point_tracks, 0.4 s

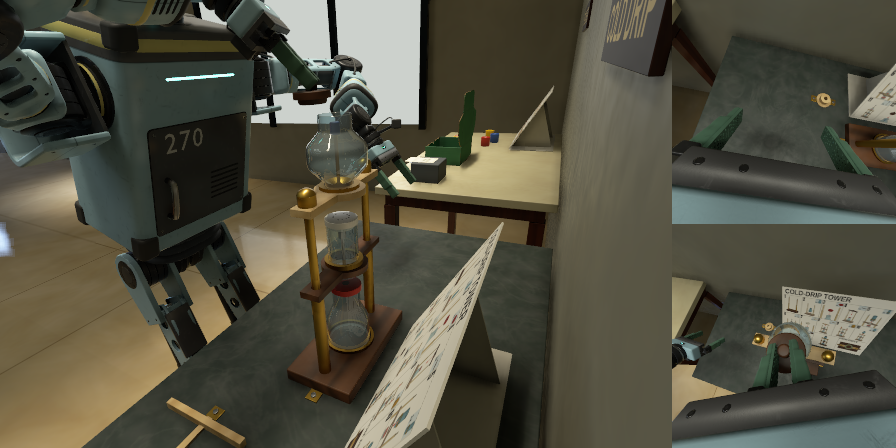R -41 -216 551, 69 68 25, -7 40 -91, 16. L 173 -100 957, 61 79 -3, -51 37 -77, 110. Base. Camera 519, -7 -92 -39
0: (247.7, 12.3, 0.521)
1: (309.3, 78.0, 0.567)
2: (306.1, 78.9, 0.534)
10: (373.4, 148.0, 0.960)
11: (391.7, 192.0, 0.907)
12: (410.5, 177.5, 1.007)
base: (0.000, 0.000, 0.000)

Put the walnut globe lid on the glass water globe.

0: (247.9, 15.4, 0.519)
1: (309.0, 81.2, 0.556)
2: (306.9, 81.8, 0.537)
10: (373.4, 147.9, 0.960)
11: (391.7, 192.0, 0.907)
12: (410.5, 177.5, 1.008)
